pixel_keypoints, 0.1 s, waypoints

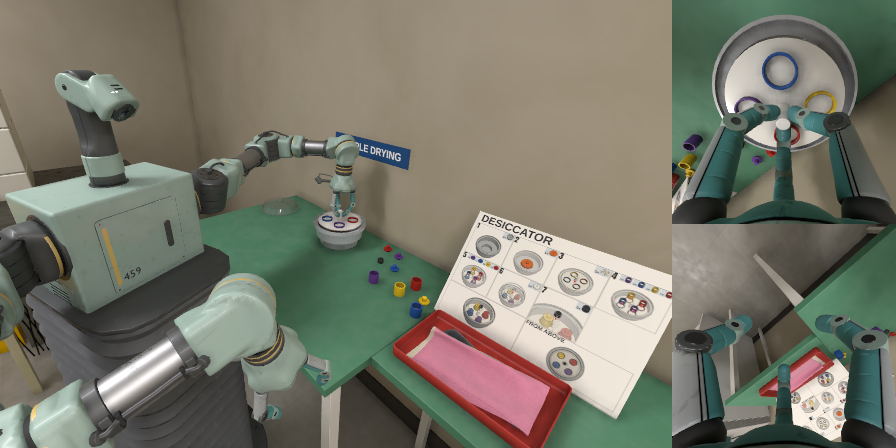R -74 265 550, 16 68 72, 45 -69 56, 80, tips 0 -48 147, 41 24 147, -42 24 147. L 17 -44 1223, -7 90 43, -36 -42 83, 10, tips 0 13 146, 11 -7 147, -11 -7 146. Base. Camera 616, 3 -90 -44

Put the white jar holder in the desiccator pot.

R434691500438782497471691502t500500500i500500500m500500500 L506436501502480497504483505t501486492i478511486m518510488 B500500499
